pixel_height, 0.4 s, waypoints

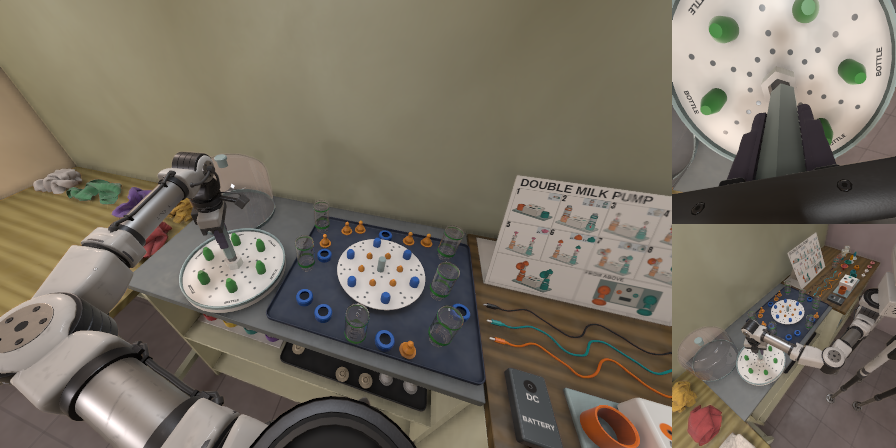R -312 491 488, 0 100 0, 24 0 -97, 25. Base. Camera 626, 0 66 75, 100 0 0

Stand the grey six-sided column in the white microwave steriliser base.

R224240129500501500475
